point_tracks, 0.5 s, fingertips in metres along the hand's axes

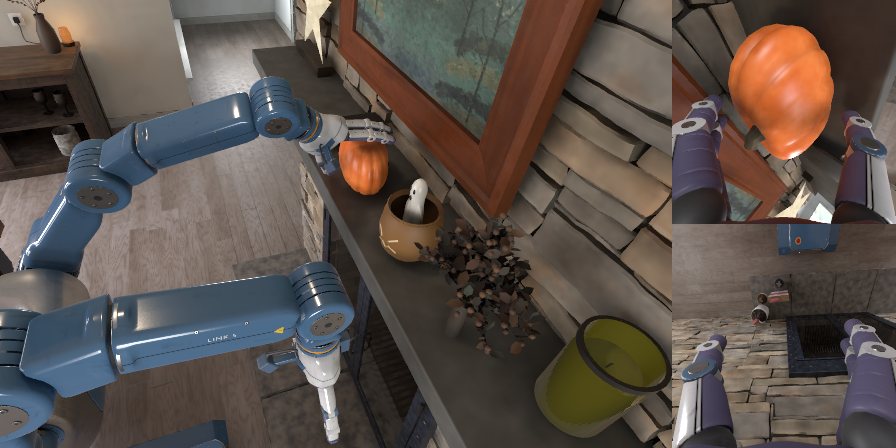R -30 261 636, -4 72 69, -34 -66 67, 126, tips 0 -75 146, 12 74 147, -12 74 147. L 43 -144 806, 59 16 79, -77 40 50, 126, tips 0 75 145, 12 -74 147, -12 -74 147. Camera 1963, 4 -72 -69
0: (316.7, 347.6, 0.554)
1: (331.1, 431.7, 0.587)
2: (303.1, 346.0, 0.686)
3 thumb: (0.000, -0.075, 0.146)
4 index: (0.012, 0.074, 0.147)
5 middle: (-0.012, 0.074, 0.147)
10: (319.0, 132.1, 0.712)
11: (328.7, 169.0, 0.843)
12: (386.0, 133.7, 0.770)
13 thumb: (0.000, 0.075, 0.145)
14 index: (0.012, -0.074, 0.147)
15 middle: (-0.012, -0.074, 0.147)

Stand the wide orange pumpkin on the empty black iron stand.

0: (316.2, 347.3, 0.554)
1: (330.7, 431.4, 0.587)
2: (302.8, 345.7, 0.686)
10: (326.0, 135.8, 0.726)
11: (334.6, 171.0, 0.858)
12: (391.3, 136.9, 0.784)
